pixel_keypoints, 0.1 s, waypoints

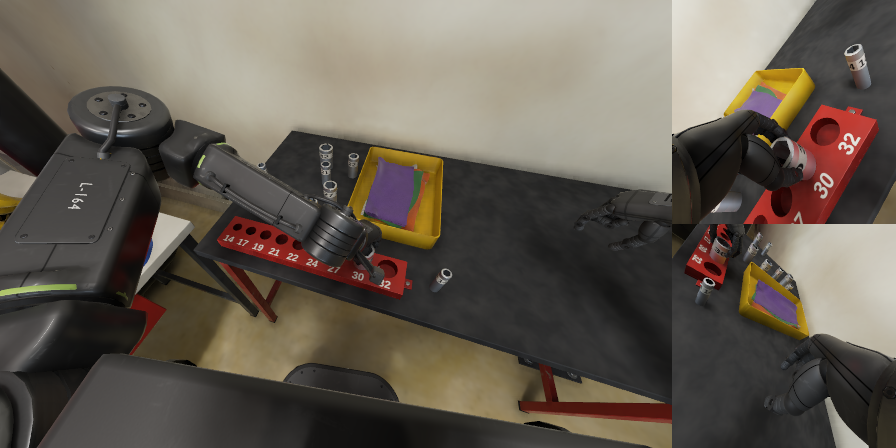R 466 20 398, 11 54 83, -61 -63 49, 25, tips 12 13 105, 13 66 105, 5 37 62, -8 34 56, -18 33 50. L 64 65 498, 0 60 80, -61 64 -47, 34, tips 14 -16 105, 20 -62 105, 6 -63 105, -8 -36 47, -18 -35 43. Base. Head 8 52. Camera 504, 0 -61 -79

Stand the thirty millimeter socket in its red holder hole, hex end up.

R838448497774527502747504495t500500500i500500500m500500500r500500499l500500500 L533495514523553517532536502t501470490i498514497m499516494r500500500l500500500 B500500500 E500500
